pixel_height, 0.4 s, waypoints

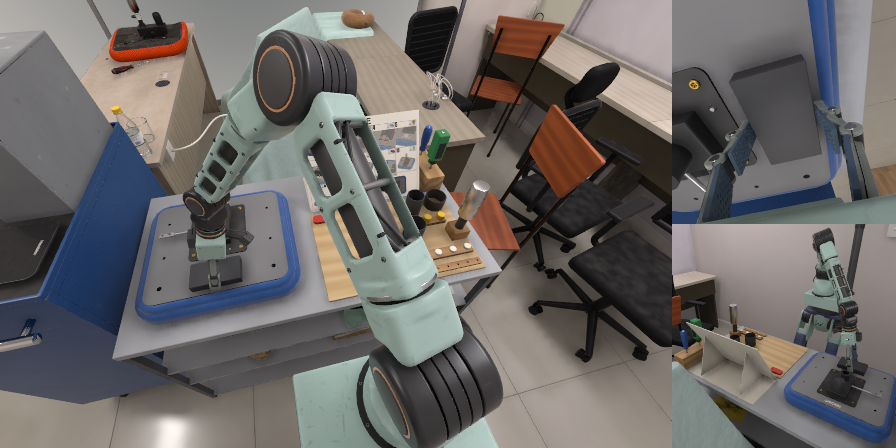R -329 682 382, -25 97 -6, 24 1 -97, 76. Base. Camera 775, 0 78 62, 100 0 0

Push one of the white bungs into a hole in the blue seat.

R214269095500500500512 B500500500
